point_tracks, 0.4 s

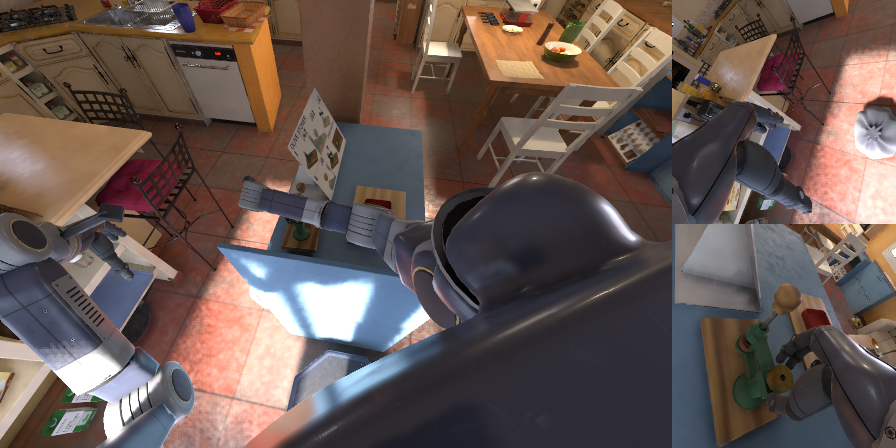R -132 -25 827, 0 56 83, 75 -55 37, 40, tips 15 19 124, 24 75 126, 6 74 125, -10 40 66, -21 39 60. L -452 62 506, 0 56 83, 58 67 -46, 96, tips 15 12 123, 21 -106 124, 4 -106 125, -13 -107 122, -28 -104 102. Base. Head -36 56. Camera 1663, 0 -56 -83
0: (291.6, 192.7, 0.727)
1: (289.7, 220.5, 0.816)
2: (303.7, 211.2, 0.838)
3: (0.015, 0.019, 0.124)
4: (0.024, 0.075, 0.126)
5: (0.006, 0.074, 0.125)
6: (-0.010, 0.040, 0.066)
7: (-0.021, 0.039, 0.060)
10: (69.4, 219.7, 0.407)
11: (126.3, 273.4, 0.479)
12: (116.9, 233.4, 0.532)
13: (0.015, 0.012, 0.123)
14: (0.021, -0.106, 0.124)
15: (0.004, -0.106, 0.125)
16: (-0.013, -0.107, 0.122)
17: (-0.028, -0.104, 0.102)
base: (0.000, 0.000, 0.000)
head: (-0.620, 0.971)

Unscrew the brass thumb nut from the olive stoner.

0: (291.6, 192.5, 0.727)
1: (290.9, 219.7, 0.817)
2: (302.6, 211.9, 0.836)
3: (0.015, 0.024, 0.124)
4: (0.023, 0.069, 0.126)
5: (0.007, 0.069, 0.125)
10: (69.8, 219.6, 0.407)
11: (126.7, 273.3, 0.479)
12: (117.2, 233.2, 0.533)
head: (-0.618, 0.970)
